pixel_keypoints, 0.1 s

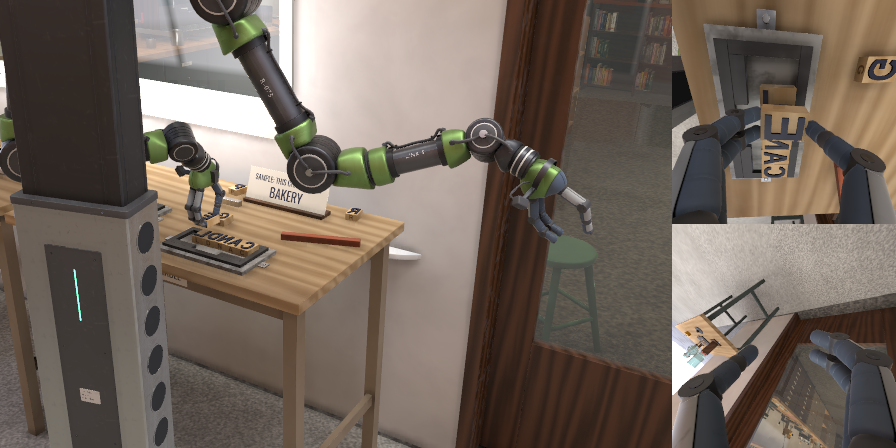R 449 11 1372, 54 81 23, -56 14 82, 57, tips 0 -38 146, 12 37 146, -12 36 147. L -333 -21 1858, 1 90 44, 51 -38 77, 45, tips 0 31 145, 12 -31 146, -12 -31 146. Base. Camera 795, 3 -92 -39

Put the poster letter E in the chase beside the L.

R702430500747503502716511498t500500500i500500500m500500500 L352425511362483508350493514t500485496i500512498m500512497 B500500500
